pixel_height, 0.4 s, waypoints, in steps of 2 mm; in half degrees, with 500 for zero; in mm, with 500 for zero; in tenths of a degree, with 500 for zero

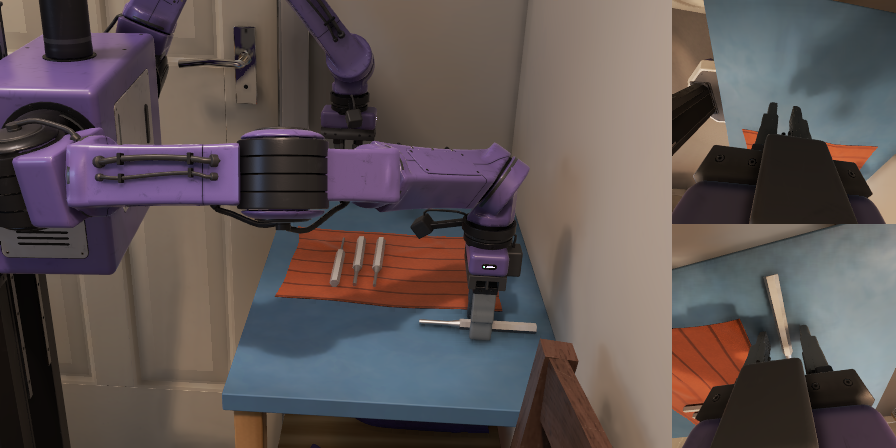R 208 583 978, 0 100 0, -9 0 -100, 44. L 30 529 1396, 0 100 0, 99 0 -11, 20. Base. Camera 1377, 1 41 91, 100 -2 0

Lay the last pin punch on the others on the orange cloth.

R478320397500500500460 L347173424501500500500 B500500500
